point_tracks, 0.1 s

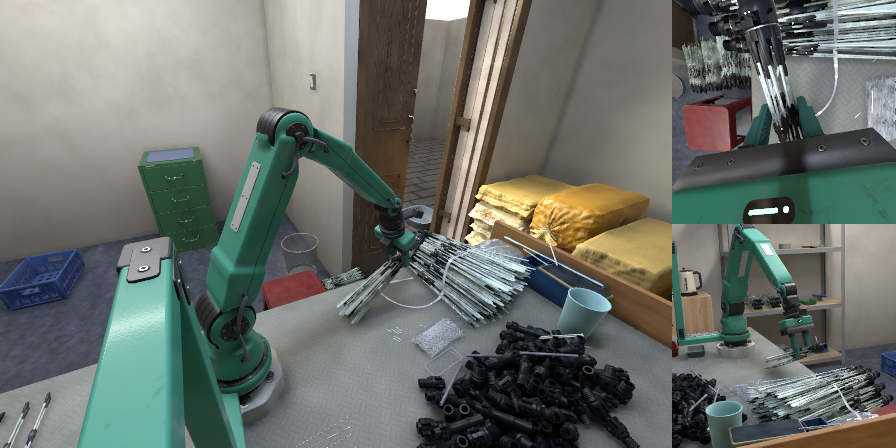R 191 106 860, 28 71 64, 63 37 -69, 36. Camera 615, 0 -88 -47
0: (392.7, 230.4, 0.783)
1: (391.8, 254.2, 0.879)
2: (406.4, 262.6, 0.841)

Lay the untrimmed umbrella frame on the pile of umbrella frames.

0: (413.1, 220.1, 0.791)
1: (413.8, 243.8, 0.886)
2: (426.1, 250.4, 0.853)
